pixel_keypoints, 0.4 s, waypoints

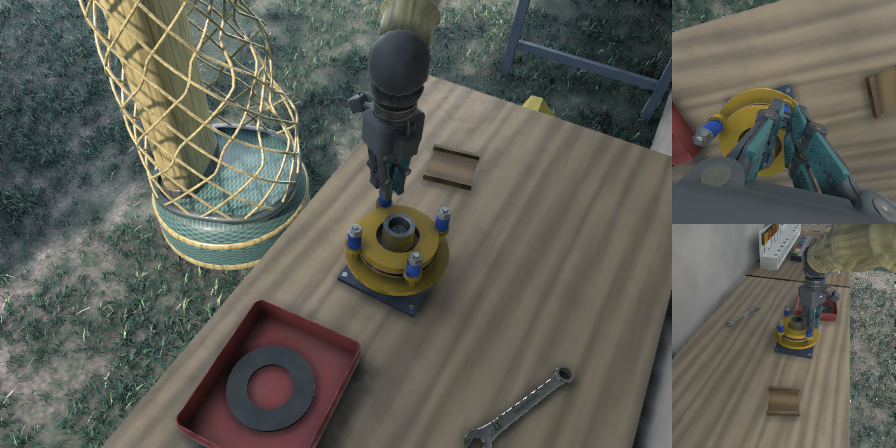R 86 -73 922, 0 63 77, 87 -38 31, 12. Camera 815, 0 -64 -77

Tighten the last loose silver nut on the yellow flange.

R555353500539441498561428502
